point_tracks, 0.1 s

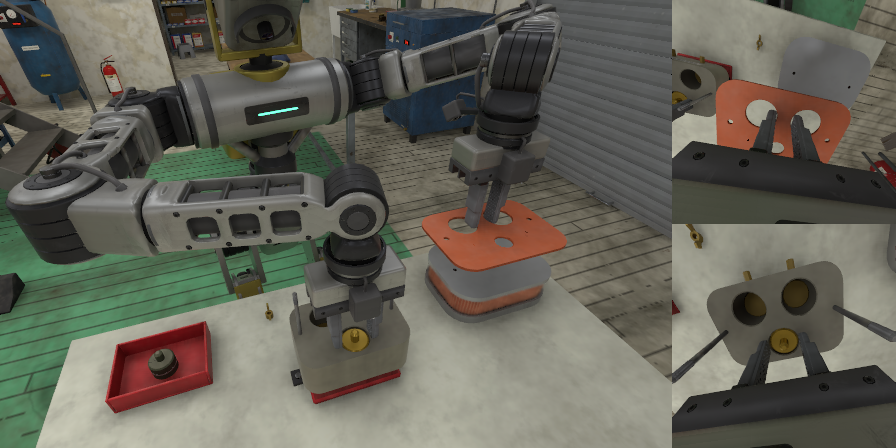R 25 145 482, 3 81 59, 95 -20 22, 40. L 213 -12 522, 3 81 59, 95 -20 23, 22. Base. Camera 521, -3 -81 -59
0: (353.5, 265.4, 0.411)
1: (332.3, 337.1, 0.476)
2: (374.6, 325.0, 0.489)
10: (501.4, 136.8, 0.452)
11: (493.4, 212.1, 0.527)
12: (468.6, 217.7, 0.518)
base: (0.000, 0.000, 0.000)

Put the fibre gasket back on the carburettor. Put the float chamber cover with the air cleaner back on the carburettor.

0: (353.4, 263.1, 0.409)
1: (332.2, 335.5, 0.473)
2: (374.7, 323.3, 0.487)
10: (501.3, 136.5, 0.451)
11: (487.0, 213.3, 0.524)
12: (475.2, 216.0, 0.520)
